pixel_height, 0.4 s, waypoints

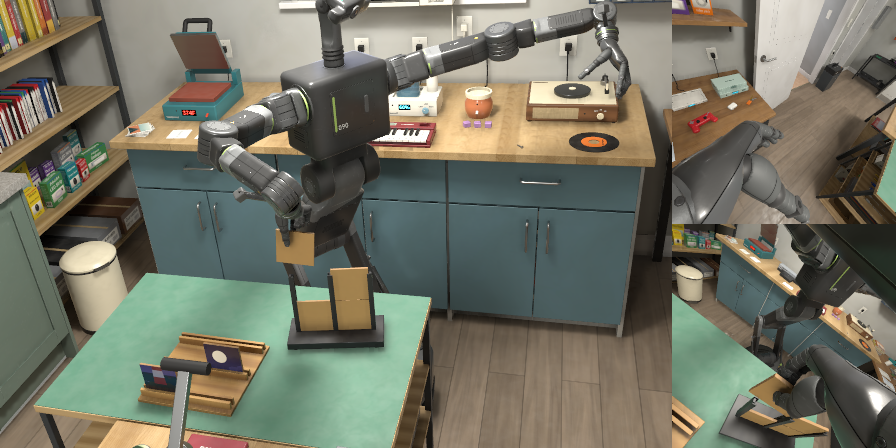R -199 903 1497, -10 99 6, 15 -5 99, 2, tips 15 37 125, 24 54 125, 6 53 126, -11 42 56, -22 42 51. L 694 765 1994, -61 67 -42, -72 -25 65, 96, tips 15 12 123, 21 -106 124, 4 -106 125, -13 -107 122, -28 -104 102. Base. Camera 1215, -5 50 86, 100 9 0

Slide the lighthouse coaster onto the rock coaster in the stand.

R300240304500491500498t500509497i499497498m500495497r501499501l500500500 L600083450500500500500 B500500500
